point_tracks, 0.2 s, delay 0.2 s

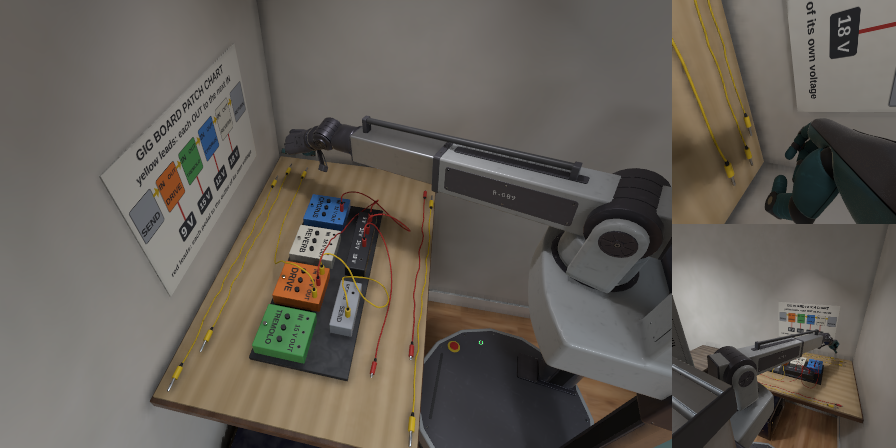R -114 -231 1262, 9 3 100, -99 -6 9, 9, tips 17 28 104, 17 68 105, 6 36 87, -8 31 78, -18 32 70. Base. Camera 902, -1 -69 -72
0: (292.8, 143.8, 1.142)
1: (304.6, 152.6, 1.260)
2: (295.7, 152.2, 1.263)
3: (0.017, 0.028, 0.104)
4: (0.017, 0.068, 0.105)
5: (0.006, 0.036, 0.087)
6: (-0.008, 0.031, 0.078)
7: (-0.018, 0.032, 0.070)
base: (0.000, 0.000, 0.000)

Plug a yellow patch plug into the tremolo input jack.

0: (296.8, 156.0, 1.238)
1: (305.8, 162.8, 1.357)
2: (297.5, 162.5, 1.359)
3: (0.017, 0.027, 0.104)
4: (0.018, 0.069, 0.105)
6: (-0.008, 0.031, 0.077)
7: (-0.017, 0.033, 0.070)
